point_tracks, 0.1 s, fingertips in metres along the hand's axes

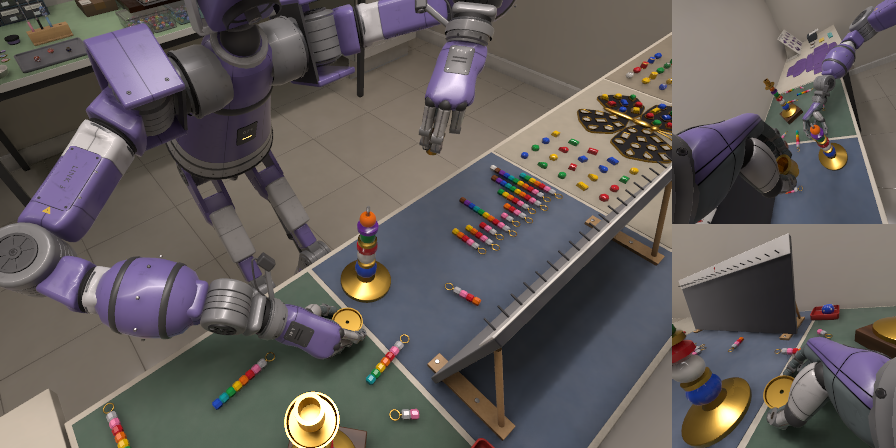R 17 176 725, 49 7 87, 75 47 -46, 34, tips 16 14 125, 15 82 125, 6 44 74, -10 40 66. L 156 -137 636, 3 68 74, 36 -70 62, 22, tips 15 -28 124, 23 -65 125, 6 -65 125, -11 -43 56. Base. Camera 666, -3 -68 -74
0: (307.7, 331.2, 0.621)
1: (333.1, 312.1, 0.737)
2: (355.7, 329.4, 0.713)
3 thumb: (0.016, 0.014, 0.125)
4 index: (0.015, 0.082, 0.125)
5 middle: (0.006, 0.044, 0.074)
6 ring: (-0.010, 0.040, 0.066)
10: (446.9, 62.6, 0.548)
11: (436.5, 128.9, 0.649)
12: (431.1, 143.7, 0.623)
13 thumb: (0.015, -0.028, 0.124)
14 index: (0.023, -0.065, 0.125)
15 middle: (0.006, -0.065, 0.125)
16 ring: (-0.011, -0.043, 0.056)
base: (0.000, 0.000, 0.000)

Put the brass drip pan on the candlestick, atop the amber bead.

0: (307.2, 326.3, 0.610)
1: (336.5, 310.4, 0.723)
2: (352.3, 322.4, 0.706)
3 thumb: (0.016, 0.024, 0.123)
4 index: (0.016, 0.072, 0.124)
5 middle: (0.006, 0.044, 0.071)
6 ring: (-0.010, 0.040, 0.063)
10: (446.9, 62.6, 0.548)
11: (435.6, 131.5, 0.644)
12: (432.1, 140.9, 0.628)
13 thumb: (0.015, -0.038, 0.121)
14 index: (0.023, -0.060, 0.123)
15 middle: (0.006, -0.060, 0.124)
